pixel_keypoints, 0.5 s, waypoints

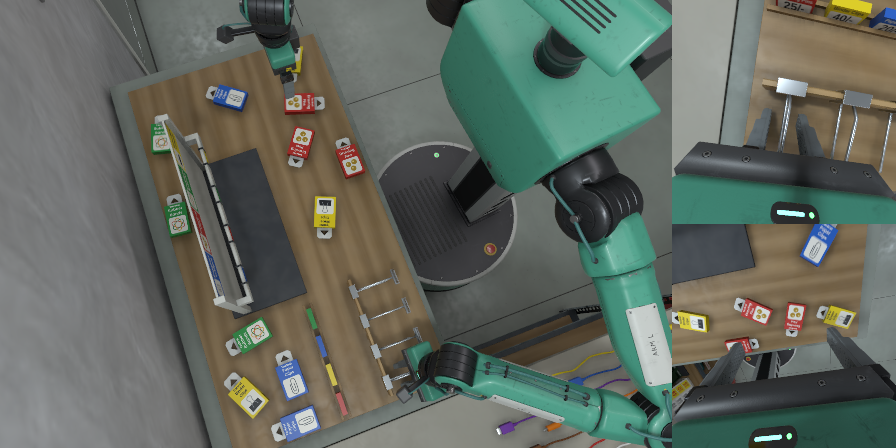R -120 -331 1038, -2 24 97, -35 -91 22, 110. L 151 339 1087, -35 35 87, -35 -91 22, 34. Base. Camera 2051, 1 -24 -97

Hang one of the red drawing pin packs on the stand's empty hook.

R438217500451295504437243495 L593717499564715497568731503 B500501500
